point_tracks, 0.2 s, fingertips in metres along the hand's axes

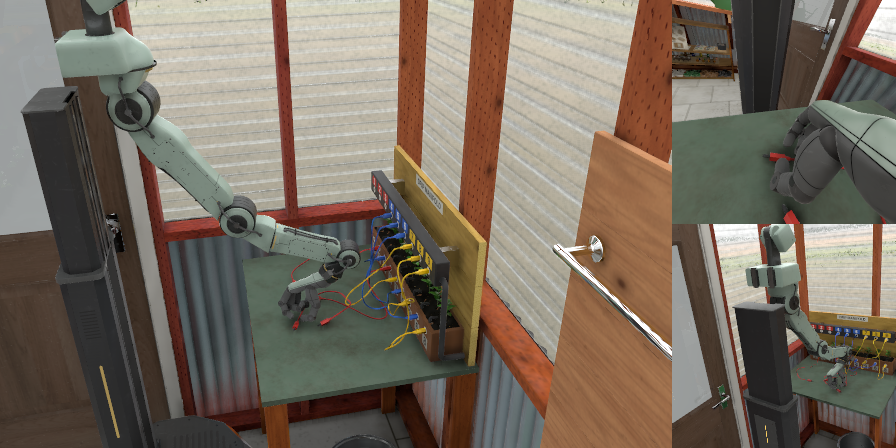R -118 294 1867, -16 98 8, -90 -18 41, 11, tips 22 35 128, 24 78 131, 8 52 89, -13 48 79. Base. Camera 1121, -2 -89 -45
0: (302.5, 280.9, 1.858)
1: (300.9, 320.5, 1.861)
2: (292.0, 318.1, 1.873)
3 thumb: (0.022, 0.035, 0.128)
4 index: (0.024, 0.078, 0.131)
5 middle: (0.008, 0.052, 0.089)
6 ring: (-0.013, 0.048, 0.079)
base: (0.000, 0.000, 0.000)

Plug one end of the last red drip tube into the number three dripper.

0: (303.5, 280.6, 1.855)
1: (301.7, 320.2, 1.858)
2: (293.2, 317.6, 1.873)
5 middle: (0.008, 0.052, 0.090)
